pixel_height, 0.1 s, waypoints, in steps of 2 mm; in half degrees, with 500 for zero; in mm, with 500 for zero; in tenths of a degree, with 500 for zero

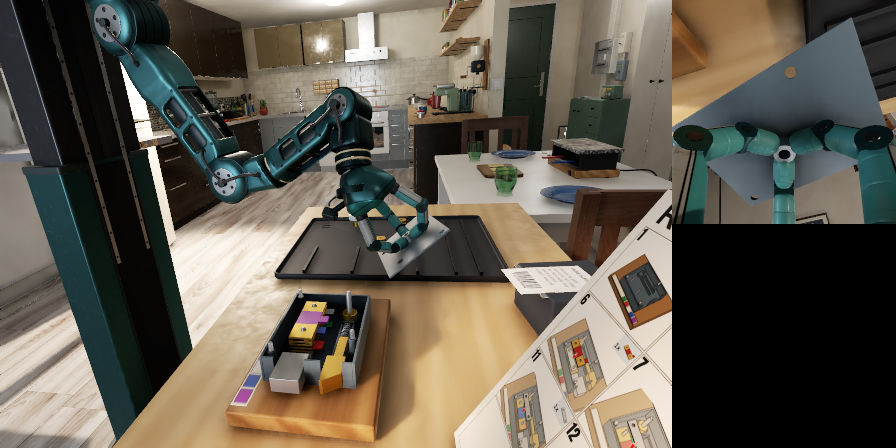R 110 248 606, 60 79 -6, 67 -46 58, 12, tips 0 -13 136, 13 7 136, -13 7 136. Base. Camera 1154, -2 33 95, 100 7 0

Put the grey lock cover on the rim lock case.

R429246455515548484488t500518485i476486477m525486475
